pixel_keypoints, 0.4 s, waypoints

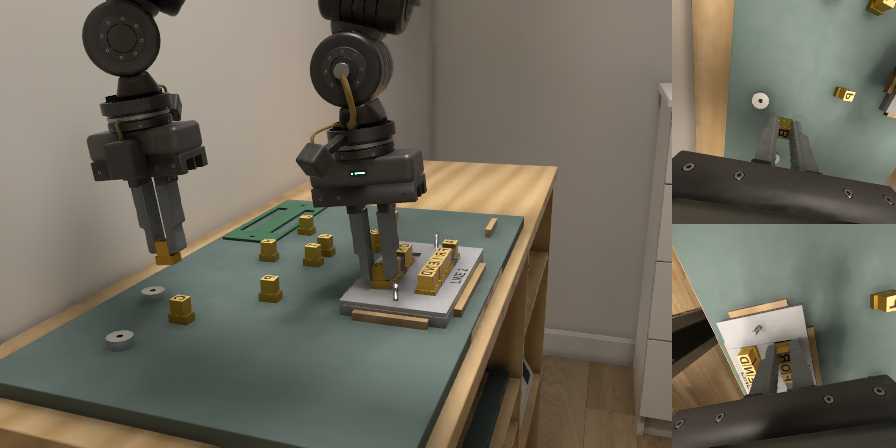R 46 45 735, 14 96 23, -92 4 39, 15. L -181 17 732, 15 96 26, 92 -4 -39, 15. Base. Camera 307, -3 -96 -28

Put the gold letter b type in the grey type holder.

R537401494551567504534565496 L306356500338522504323522496 B500500500
